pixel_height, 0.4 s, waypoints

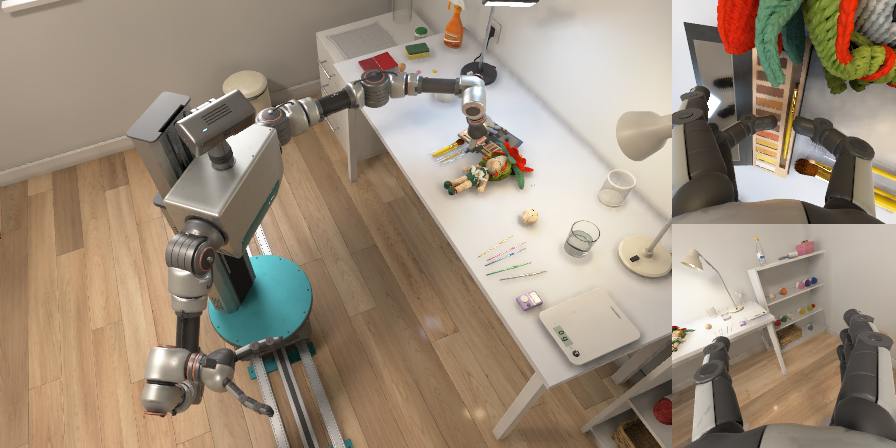R -200 1034 383, 99 7 -10, -11 13 -99, 126, tips 0 -75 145, 23 74 147, 0 74 147, -23 74 147. L 467 1281 1308, 33 94 10, -74 32 -59, 15, tips 0 18 129, 23 -86 141, 0 -15 131, -23 -87 141. Base. Camera 1308, -5 80 60, 100 6 0

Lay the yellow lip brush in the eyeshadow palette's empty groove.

R270374274 L483134082500501498516t500507500i500484488m500491499r500485489 B500500500
